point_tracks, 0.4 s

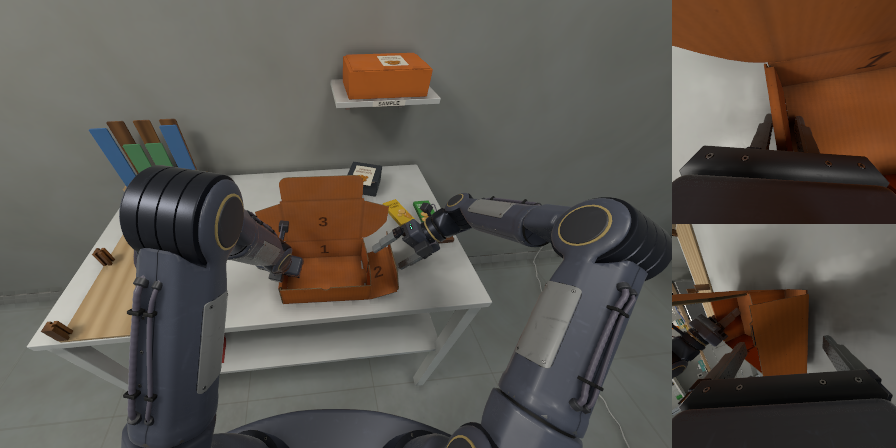R 151 91 770, -70 54 46, 70 45 54, 110. L -147 134 804, -4 33 94, 98 21 -4, 30. Base. Head 0 45. Camera 689, 0 -70 -71
0: (426.5, 232.9, 0.715)
1: (374.9, 246.1, 0.735)
2: (402.9, 264.4, 0.805)
10: (277.8, 260.7, 0.691)
11: (292.8, 271.1, 0.803)
12: (275.9, 267.3, 0.805)
base: (0.000, 0.000, 0.000)
head: (0.000, 0.787)

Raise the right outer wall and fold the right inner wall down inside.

0: (413.9, 234.8, 0.716)
1: (362.7, 247.8, 0.736)
2: (391.8, 266.0, 0.807)
10: (277.9, 262.2, 0.694)
11: (292.7, 271.9, 0.807)
12: (275.9, 268.1, 0.808)
head: (0.002, 0.787)
